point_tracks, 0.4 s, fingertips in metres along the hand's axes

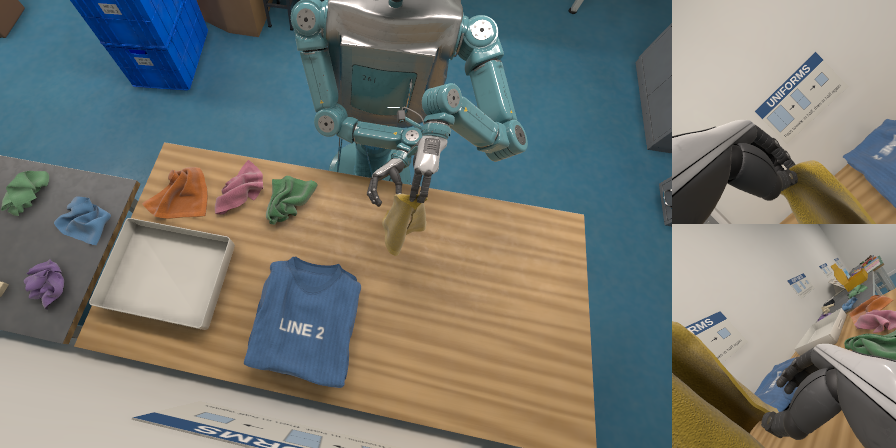R 155 -71 1087, 9 96 -25, -100 8 -3, 38, tips 15 20 125, 21 73 125, 4 73 125. L 192 -72 870, -10 79 61, 17 -59 79, 0, tips 17 -43 123, 21 -58 126, 3 -58 125. Base. Camera 1982, -1 -37 -93
0: (381.9, 162.7, 1.118)
1: (396.2, 198.6, 1.088)
2: (377.1, 200.2, 1.086)
3 thumb: (0.015, 0.020, 0.125)
4 index: (0.021, 0.073, 0.125)
5 middle: (0.004, 0.073, 0.125)
10: (427.2, 147.6, 0.797)
11: (414.6, 191.0, 0.878)
12: (414.6, 195.4, 0.862)
13 thumb: (0.017, -0.043, 0.123)
14 index: (0.021, -0.058, 0.126)
15 middle: (0.003, -0.058, 0.125)
base: (0.000, 0.000, 0.000)

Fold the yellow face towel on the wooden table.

0: (378.5, 171.9, 1.110)
1: (398.6, 206.3, 1.083)
2: (378.1, 210.6, 1.078)
3 thumb: (0.015, 0.018, 0.125)
4 index: (0.021, 0.076, 0.125)
5 middle: (0.004, 0.076, 0.125)
10: (427.0, 147.6, 0.797)
11: (414.5, 191.0, 0.878)
12: (414.5, 195.4, 0.862)
13 thumb: (0.021, -0.078, 0.102)
14 index: (0.019, -0.029, 0.111)
15 middle: (0.005, -0.044, 0.118)
